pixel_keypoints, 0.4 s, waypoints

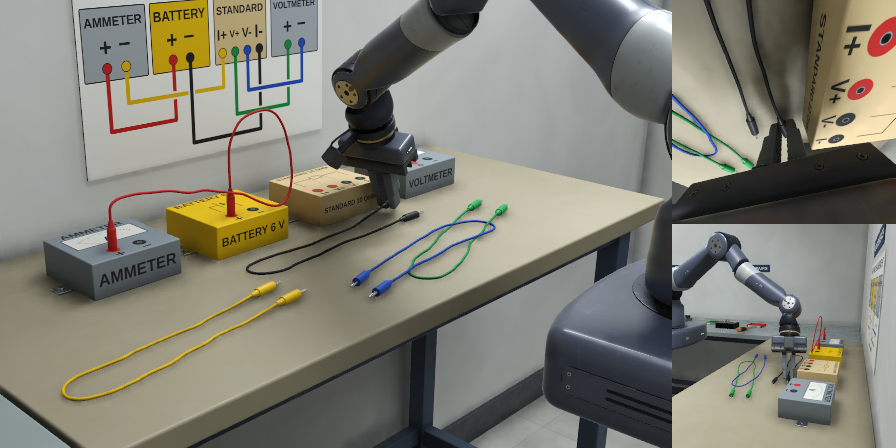R 83 -41 1466, 20 75 63, -85 -18 49, 10. Camera 472, 1 -94 -33

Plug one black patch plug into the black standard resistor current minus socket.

R560288492568402475558398474
